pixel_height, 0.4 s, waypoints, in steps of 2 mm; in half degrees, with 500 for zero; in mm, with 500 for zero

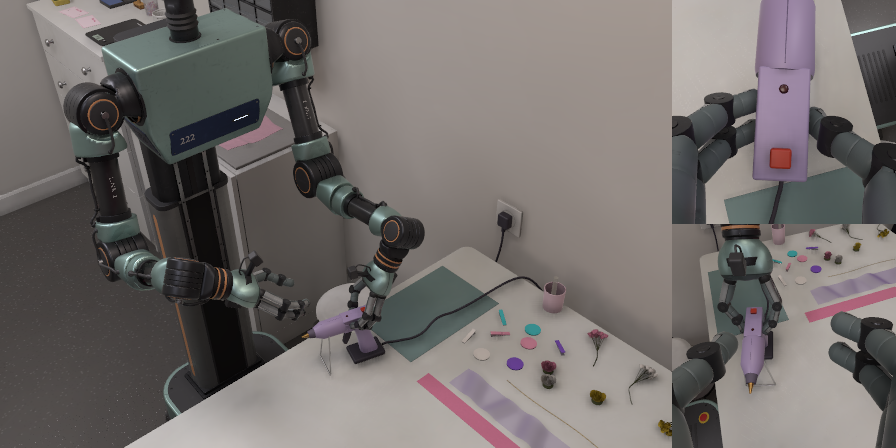R -142 990 1110, 81 50 31, 36 0 -93, 64, tips 0 -41 145, 12 40 146, -12 40 146. L -25 1166 1222, -48 86 -18, -36 0 93, 25, tips 0 21 144, 12 -22 146, -12 -22 146. Camera 2030, -3 59 80, 100 6 0

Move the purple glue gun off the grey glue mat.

R293294520500500500501t500500500i500500500m500500500 L354317432500500500503t500502500i500498500m500498500
